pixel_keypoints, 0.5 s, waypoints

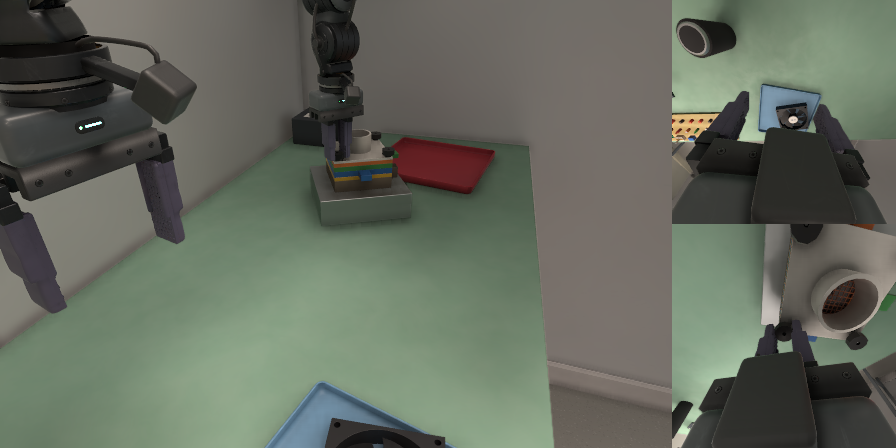R 2 -146 868, 2 87 50, 87 -26 42, 24. L -175 24 336, 2 87 50, 53 -43 73, 94. Base. Camera 453, -2 -87 -50

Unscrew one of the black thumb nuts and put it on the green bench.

R499301501488395496512387506 L227315500 B500500500
